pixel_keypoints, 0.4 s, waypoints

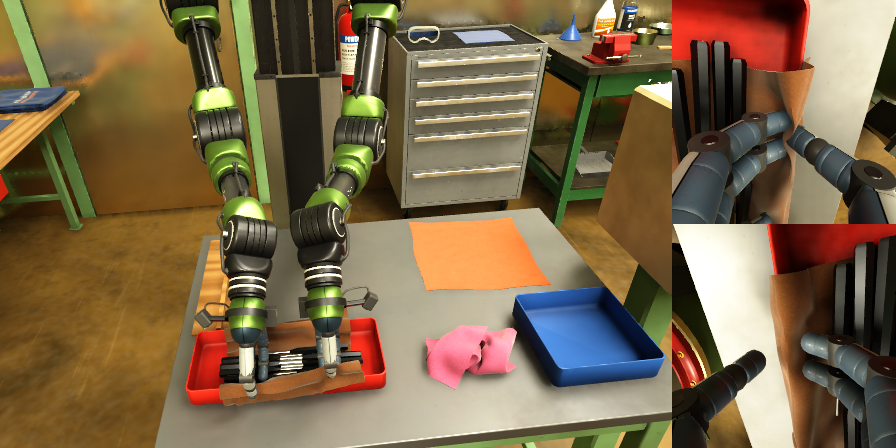R -136 259 822, 3 96 29, 0 -29 96, 27, tips 0 -23 145, 12 21 146, -12 21 146. L -10 238 835, 6 93 37, 8 36 -93, 0, tips 0 10 145, 12 -3 147, -12 -3 147. Base. Camera 1560, -4 -84 -54

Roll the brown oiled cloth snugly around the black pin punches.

R413638505416746508421724502t500500500i500500500m500500500 L488617500t500497499i500503499m500505498 B500500500
